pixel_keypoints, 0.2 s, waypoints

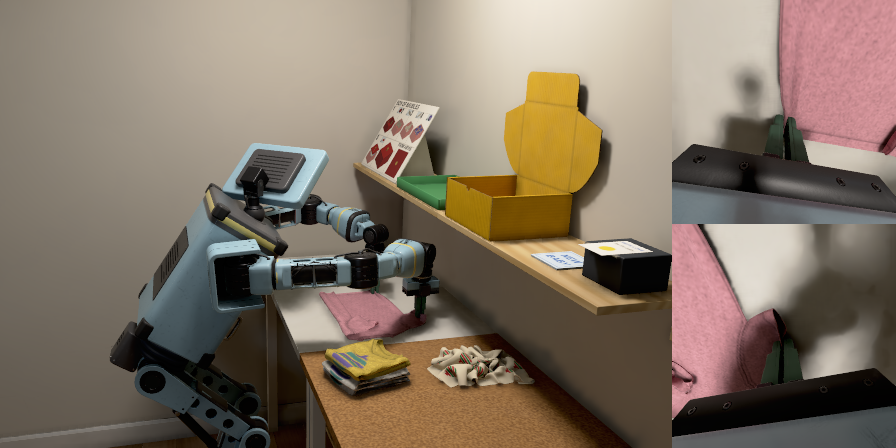R 274 294 2112, -1 97 25, 97 -6 25, 3. L 139 238 2327, -1 97 26, -97 5 -23, 5. Base. Camera 1636, 1 -97 -25

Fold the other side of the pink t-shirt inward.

R580574497576626497585624498 L536548499532595499541593500
